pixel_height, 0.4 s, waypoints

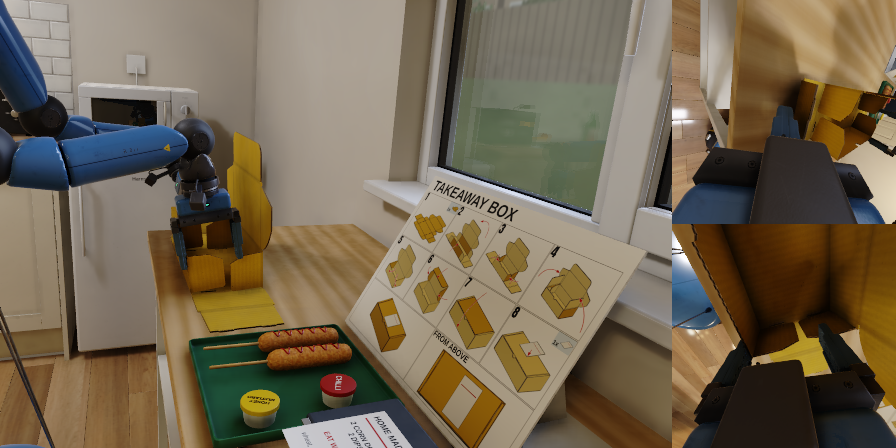R -214 343 976, 14 99 5, 92 -15 35, 94. L -324 374 1355, 47 78 -42, 31 -59 -75, 0. Base. Camera 417, 2 26 97, 100 -7 0

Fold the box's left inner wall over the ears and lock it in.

R210262061499500506500 L201223031 B500500500
